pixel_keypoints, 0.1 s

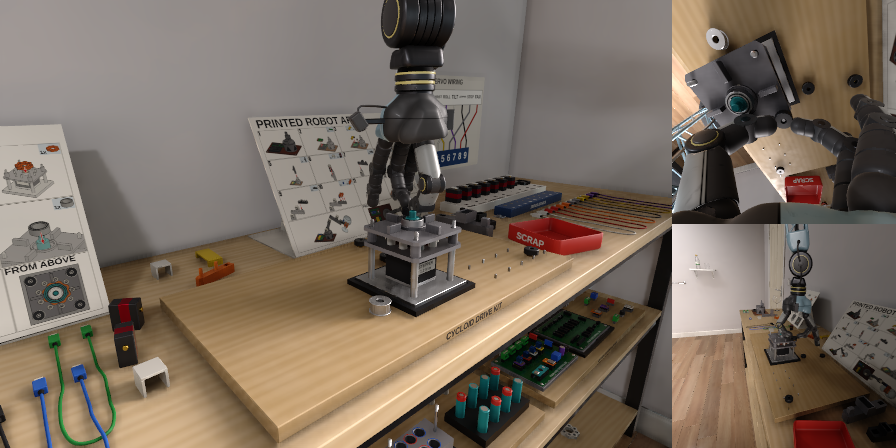R 120 -26 657, 2 96 28, -25 -26 93, 16, tips 0 -21 158, 30 95 176, 0 18 161, -30 94 176. Camera 293, -1 -96 -29

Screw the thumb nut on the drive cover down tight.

R577361501575477514571472493t500518489i500500500m500470480r500500500
